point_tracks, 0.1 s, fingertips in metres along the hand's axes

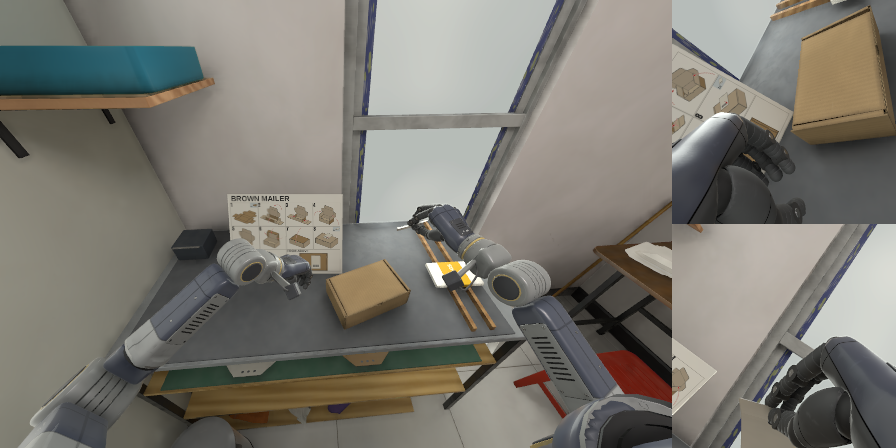R 201 1 567, -34 4 94, -23 -97 -4, 0, tips 15 41 124, 24 52 126, 7 52 124, -10 43 56, -22 42 50. L -102 179 617, -3 77 63, -60 50 -63, 24, tips 15 -28 124, 21 -66 125, 4 -67 125, -13 -66 122, -28 -68 109. Base. Camera 1509, 0 -79 -62
0: (453.9, 221.3, 0.455)
1: (415.0, 227.3, 0.568)
2: (413.3, 219.6, 0.567)
3 thumb: (0.015, 0.041, 0.124)
4 index: (0.024, 0.052, 0.126)
5 middle: (0.007, 0.052, 0.124)
6 ring: (-0.010, 0.043, 0.056)
7 little: (-0.022, 0.042, 0.050)
10: (294.0, 258.9, 0.541)
11: (292.2, 293.6, 0.603)
12: (303.4, 282.8, 0.630)
13 thumb: (0.015, -0.028, 0.124)
14 index: (0.021, -0.066, 0.125)
15 middle: (0.004, -0.067, 0.125)
16 ring: (-0.013, -0.066, 0.122)
17 little: (-0.028, -0.068, 0.109)
base: (0.000, 0.000, 0.000)

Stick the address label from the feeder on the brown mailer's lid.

0: (450.5, 229.5, 0.456)
1: (408.6, 236.8, 0.564)
2: (406.3, 229.2, 0.563)
3 thumb: (0.018, 0.054, 0.119)
4 index: (0.022, 0.045, 0.123)
5 middle: (0.006, 0.045, 0.119)
10: (311.5, 245.1, 0.568)
11: (307.5, 279.3, 0.631)
12: (317.1, 272.3, 0.652)
13 thumb: (0.015, -0.031, 0.124)
14 index: (0.021, -0.062, 0.125)
15 middle: (0.004, -0.062, 0.125)
16 ring: (-0.013, -0.062, 0.122)
17 little: (-0.028, -0.064, 0.109)
